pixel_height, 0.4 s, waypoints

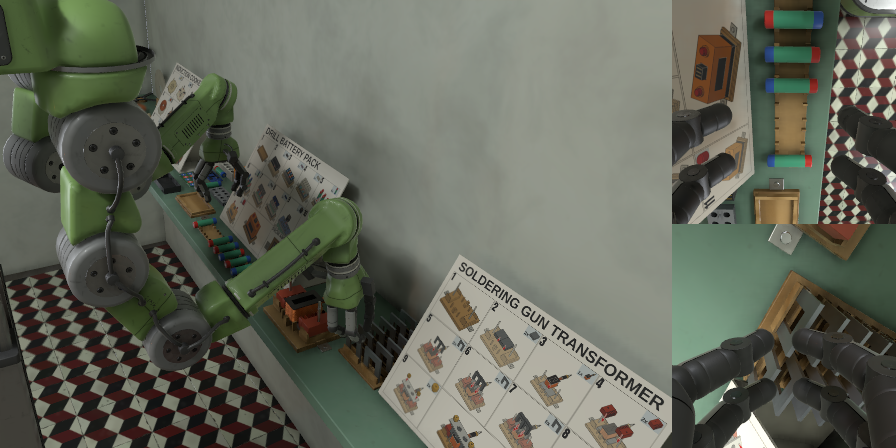R 77 694 891, 21 97 12, 42 -20 88, 10, tips 19 -13 146, 18 13 146, -18 13 146, -18 -13 147. L -254 634 1344, 0 100 0, -86 0 -51, 66, tips 18 41 146, 18 -41 146, -18 -41 146, -18 41 147. Base. Camera 787, 3 47 88, 100 -6 0

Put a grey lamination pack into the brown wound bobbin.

R348321082517559504499i500500500m500500500r500500500 L219189153501500501501t500500500i500499500m500500500r500500500 B500500500
